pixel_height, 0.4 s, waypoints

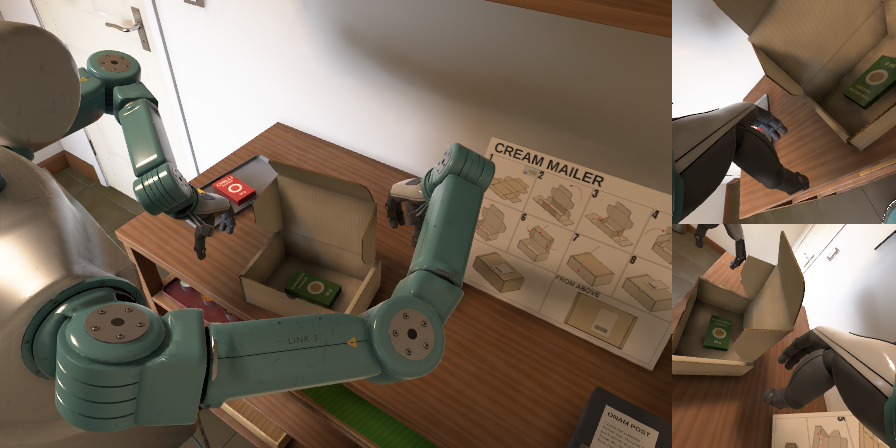R 107 654 691, 0 100 0, -47 0 88, 45, tips 15 17 124, 21 77 126, 4 77 125. L -265 718 745, -13 99 -1, -42 -6 -90, 71, tips 15 -4 124, 21 -90 125, 4 -90 125. Base. Camera 847, -2 68 74, 100 3 0

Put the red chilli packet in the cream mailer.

R405230193500500500499t500500500i500500500m500499500 L221192120499522486500t500500500i500500500m500501500 B500500500
